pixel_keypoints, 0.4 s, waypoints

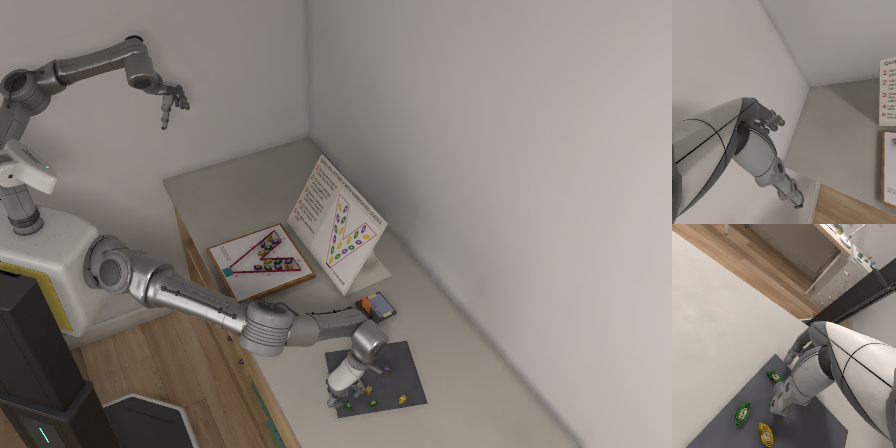R 36 491 1690, 17 66 73, -89 42 -17, 19, tips 16 26 122, 18 75 123, 7 47 80, -10 43 71. L -504 -340 1908, -2 73 68, -29 65 -71, 104, tips 9 10 133, 25 -112 135, 6 -113 135, -11 -113 131. Base. Camera 1547, 1 -73 -68

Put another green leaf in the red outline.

R504737508516763507507771508t501505500i500495500m500500500r500500500 L334287500331353500349322500 B500500500
